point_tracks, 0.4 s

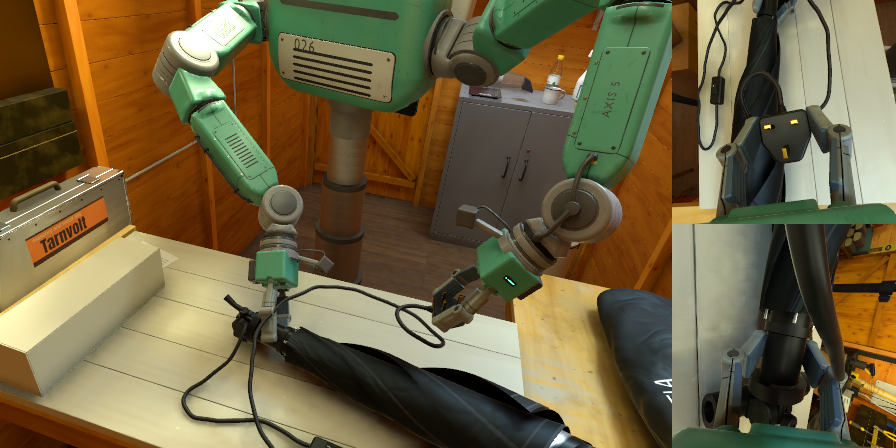R -98 180 704, 1 94 -34, -23 -33 -92, 37. L 151 118 616, -62 61 49, 20 -48 85, 47. Base. Camera 561, 8 -86 -50
0: (277.0, 262.6, 0.744)
1: (280.2, 336.7, 0.730)
2: (267.4, 333.4, 0.678)
10: (512.4, 258.3, 0.557)
11: (442.1, 292.0, 0.644)
12: (442.4, 322.8, 0.587)
base: (0.000, 0.000, 0.000)

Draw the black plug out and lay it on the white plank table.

0: (277.1, 261.9, 0.744)
1: (279.2, 335.8, 0.725)
2: (268.6, 332.9, 0.682)
10: (549.6, 268.0, 0.550)
11: (473.8, 302.3, 0.635)
12: (476.0, 329.5, 0.586)
